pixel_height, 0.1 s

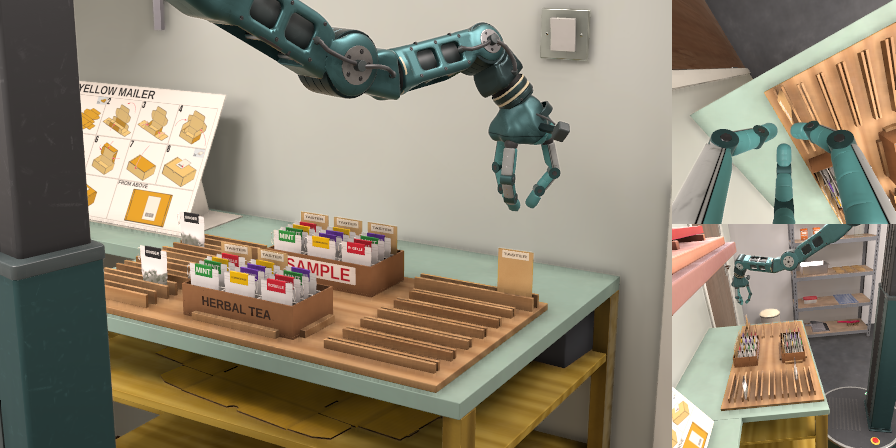R 278 428 1678, 0 100 0, -100 0 0, 20, tips 0 -18 152, 16 9 152, -16 9 152. Base. Camera 614, 0 27 96, 100 1 0

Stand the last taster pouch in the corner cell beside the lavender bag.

R517213162500500500501t500500500i500500500m500500500 B500500500
